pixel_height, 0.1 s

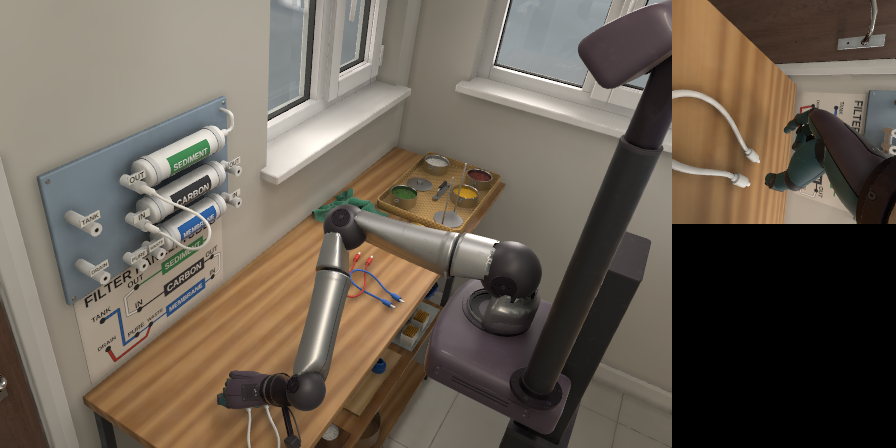R -116 1044 831, -14 71 69, -98 0 -21, 49, tips 15 3 124, 15 90 126, 6 43 74, -10 40 66, -21 39 60. Camera 1108, 5 57 82, 100 -9 0

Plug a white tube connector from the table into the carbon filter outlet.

R240395052500500500499t500500500m500500500r500500500l500500500
